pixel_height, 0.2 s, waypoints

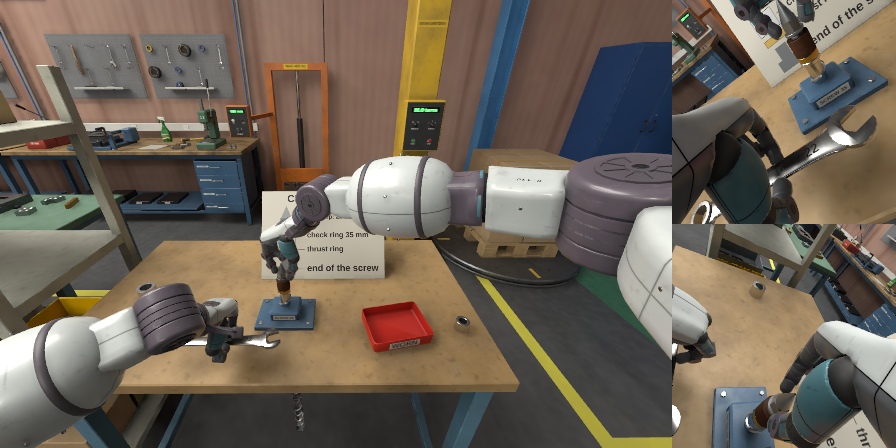R -141 432 559, 0 100 -1, -85 0 52, 16, tips 22 33 153, 23 84 155, 9 54 93. L -256 542 420, -5 100 2, 6 2 -100, 6, tips 24 -39 133, 26 -77 135, 9 -55 79. Base. Camera 593, 0 47 88, 100 0 0

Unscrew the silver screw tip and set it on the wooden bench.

R281270162500530501499t500500500i499499500m500500500 L226344052500500500494t501490495i502510496m500500500 B500500500
